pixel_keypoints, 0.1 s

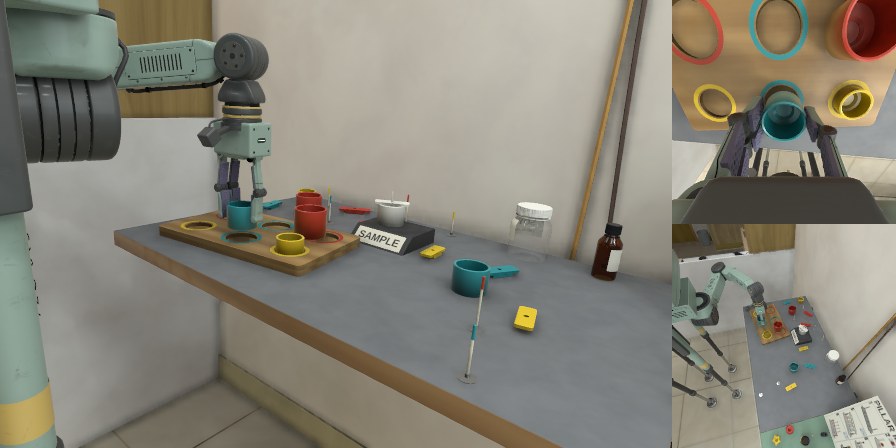R -160 -26 802, -5 96 27, 83 19 -52, 51. Base. Camera 273, 6 -96 -27

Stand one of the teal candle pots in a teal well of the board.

R406376503393475501420485505 B500500500
